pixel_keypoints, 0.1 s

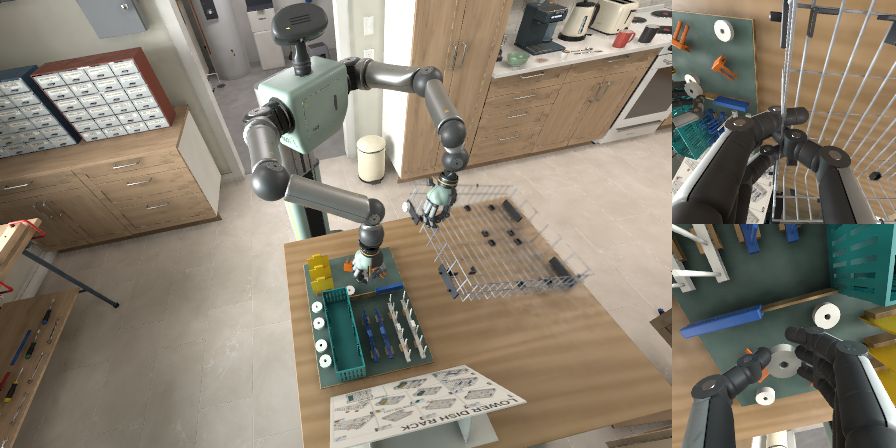R 112 180 1054, 4 66 75, -100 4 1, 23, tips 0 -22 144, 23 10 144, 0 19 147, -23 20 146. L 337 -4 1037, -10 82 56, 97 -4 24, 0, tips 0 -3 140, 23 13 136, 0 -12 148, -23 3 144. Base. Camera 1014, -10 -66 -75

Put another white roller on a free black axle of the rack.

R532545500535574500526575500t500509497i500502501m500492498r500492498 L606450498599496500592496497t500476480i500505496m500528486r500507497 B500500500
